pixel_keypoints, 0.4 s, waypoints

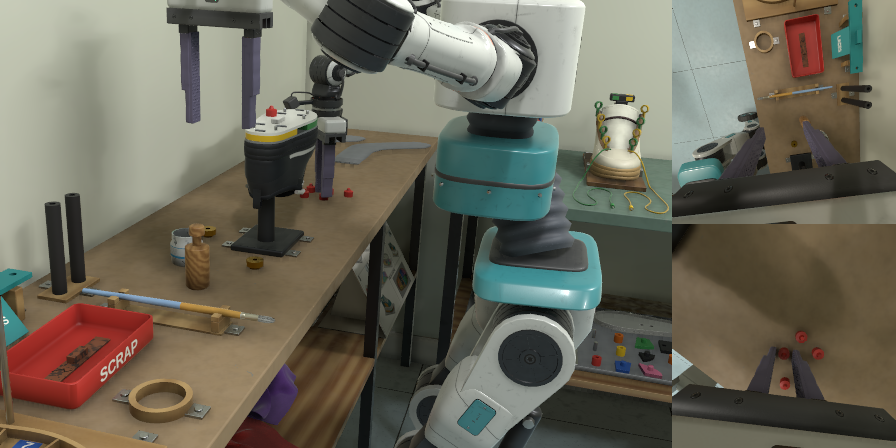R -27 -77 1650, -4 95 32, -33 -32 89, 29. L -155 -145 1004, -4 94 32, -96 -13 25, 70. Base. Camera 485, 4 -95 -32

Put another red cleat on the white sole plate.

R489372502488453509485450494 L384201500355333500415343500
